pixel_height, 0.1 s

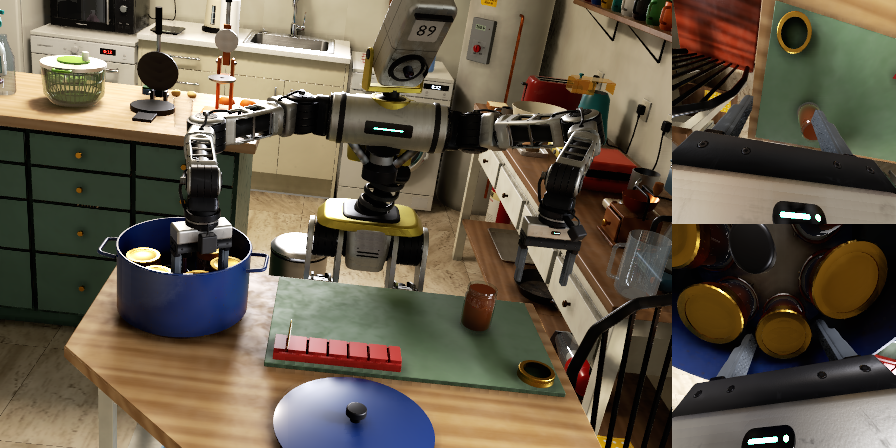R -193 705 1304, 0 100 0, 87 0 49, 82. L 494 634 1330, 0 100 -3, -100 0 1, 83. Base. Camera 817, 5 39 92, 99 -12 0

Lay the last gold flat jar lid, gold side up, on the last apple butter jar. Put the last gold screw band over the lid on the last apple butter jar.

R199267136500500500500 L543299153496500500500 B500500500
